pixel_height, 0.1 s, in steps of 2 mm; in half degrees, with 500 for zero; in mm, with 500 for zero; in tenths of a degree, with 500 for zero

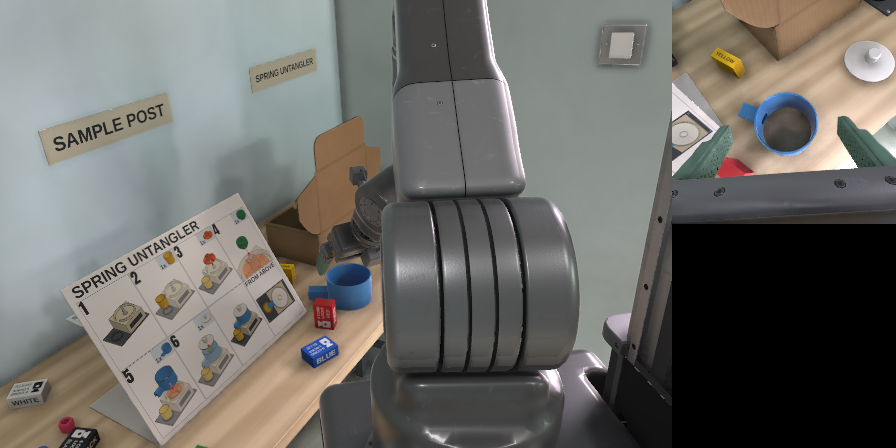R -5 476 832, -25 76 60, 92 0 39, 106. Base. Camera 1321, -3 44 90, 100 7 0

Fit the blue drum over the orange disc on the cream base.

R350264415
